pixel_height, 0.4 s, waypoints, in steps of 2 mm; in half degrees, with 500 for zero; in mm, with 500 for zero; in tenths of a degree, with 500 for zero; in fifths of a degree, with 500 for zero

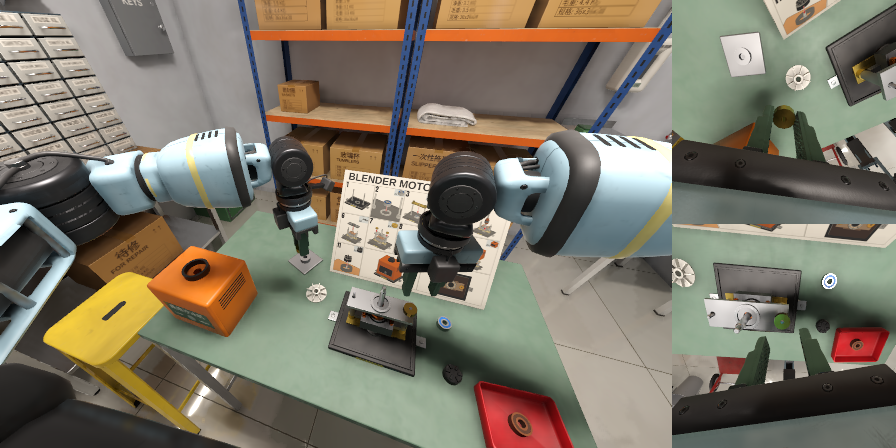R 153 349 237, 1 100 -1, 100 -1 1, 38. L -82 376 370, 0 100 0, 48 0 -88, 26. Base. Head 12 40. Camera 1346, 0 64 77, 100 0 0

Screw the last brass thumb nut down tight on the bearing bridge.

R447265524500466500503 L322251497500466500474 B500500500
